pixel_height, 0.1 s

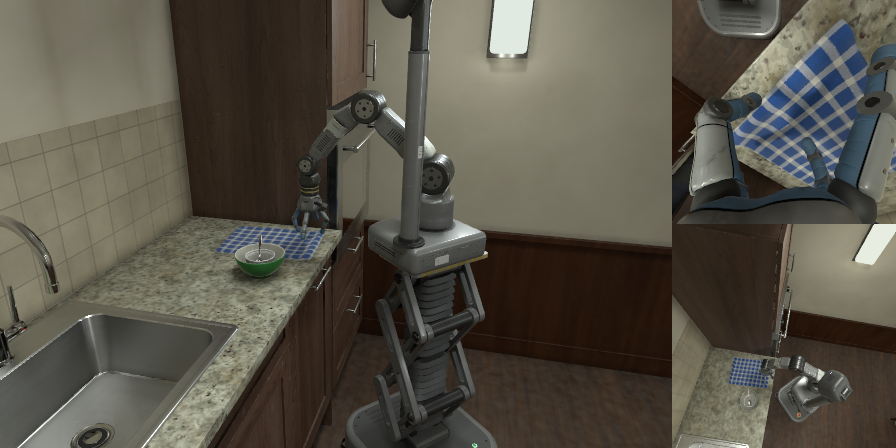R -87 642 1584, 0 100 0, -98 0 20, 66, tips 0 -40 123, 96 0 109, 0 39 123, -93 0 111. Camera 702, 0 37 93, 100 0 0

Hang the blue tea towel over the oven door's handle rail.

R309231050500500500501t500501500i500500500m500501500r496500497
